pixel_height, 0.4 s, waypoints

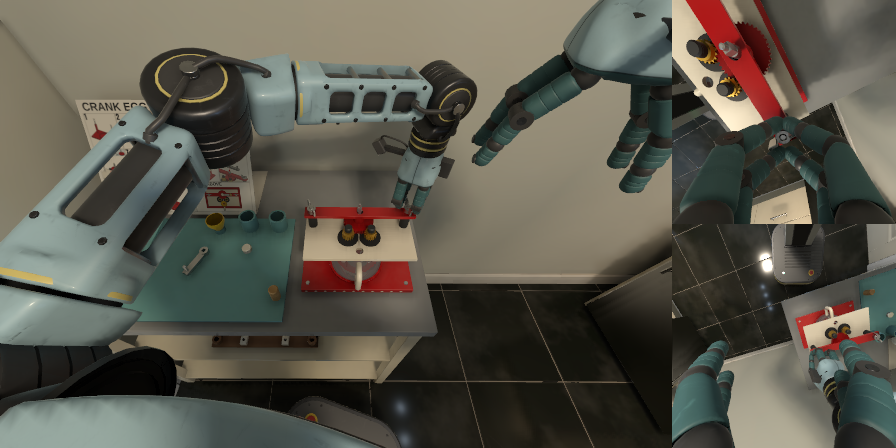R 219 165 221, 0 100 0, -95 0 30, 112, tips 19 -66 131, 19 66 131, -19 66 131, -19 -66 131. L 149 393 368, 1 100 0, 49 0 87, 0, tips 19 5 130, 19 -7 131, -19 -5 131, -19 8 131. Base. Camera 585, 0 78 63, 100 0 0

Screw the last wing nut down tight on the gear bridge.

R552154420i500500500m500500500 L408203190502619499500t500490495i500516492m500515491r500483491 B500500500
